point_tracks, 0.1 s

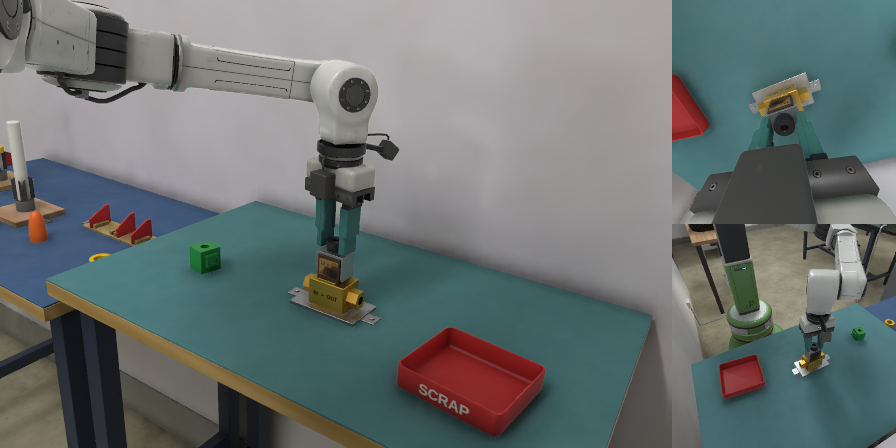R 0 26 896, -5 93 36, -72 -29 63, 35. Camera 460, 5 -93 -36
0: (339.6, 162.8, 0.852)
1: (348.6, 245.7, 0.879)
2: (322.3, 234.5, 0.913)

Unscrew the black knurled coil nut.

0: (339.5, 163.0, 0.853)
1: (344.4, 244.0, 0.884)
2: (326.2, 236.4, 0.908)
